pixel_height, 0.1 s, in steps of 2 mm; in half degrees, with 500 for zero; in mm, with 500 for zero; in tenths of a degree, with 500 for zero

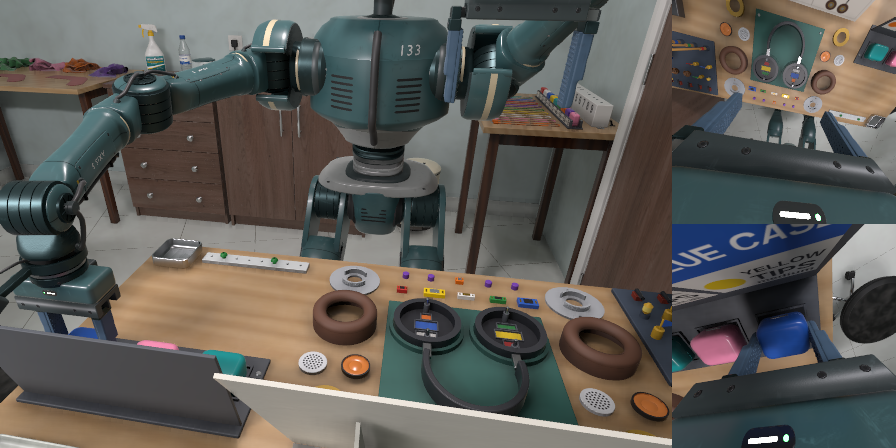R -335 433 460, 1 100 1, -99 1 17, 61. L 187 100 499, 0 100 0, -99 0 17, 110. Base. Camera 1268, 0 47 88, 100 -1 0

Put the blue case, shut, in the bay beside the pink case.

R087350412499500501495 L506091584
